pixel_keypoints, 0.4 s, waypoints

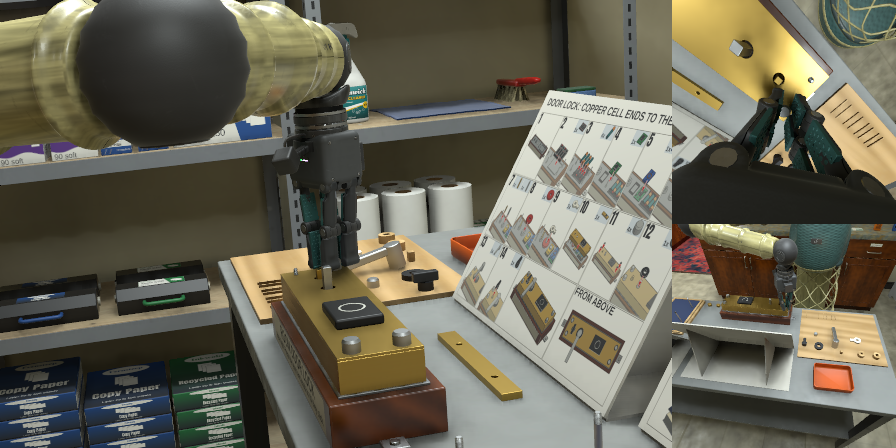R -4 34 1162, 9 97 21, -60 -12 79, 13. Camera 381, -8 -97 -21

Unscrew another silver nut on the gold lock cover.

R487395500511543500481538502
